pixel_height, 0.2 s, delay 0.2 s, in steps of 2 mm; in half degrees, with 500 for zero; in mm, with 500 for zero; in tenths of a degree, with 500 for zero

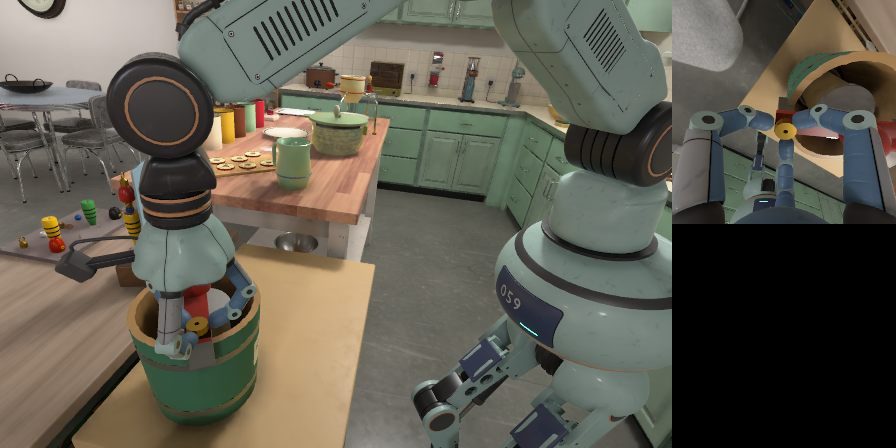R -139 303 304, 0 100 1, 2 -1 100, 25, tips 0 -21 131, 18 9 132, -17 13 132. Base. Camera 1189, 3 45 89, 100 -7 0

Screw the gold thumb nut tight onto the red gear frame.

R197330443500456500503t500499501i501501500m498499500 B500500500
